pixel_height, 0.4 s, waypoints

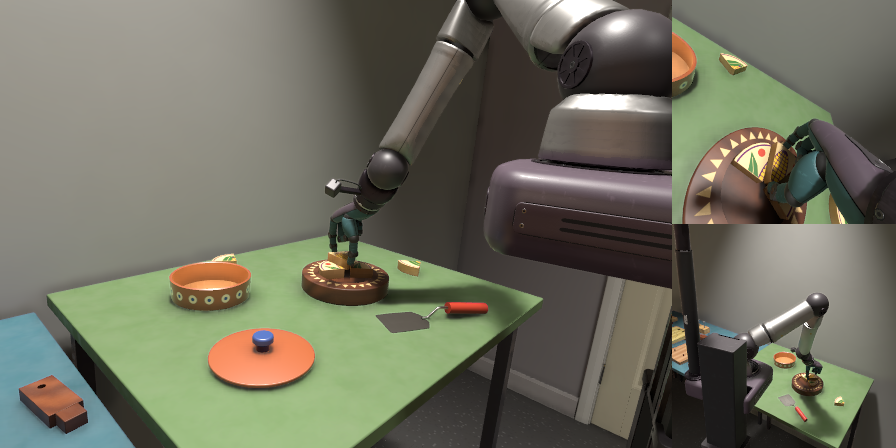R 33 286 892, 0 100 2, -50 -2 87, 35, tips 14 13 124, 15 80 125, 6 45 63, -10 43 56, -22 42 50. Base. Camera 354, 2 24 97, 100 -7 0

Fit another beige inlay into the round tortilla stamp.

R342256064500500500485t501516498i501485498m500499500r500500500l500500500
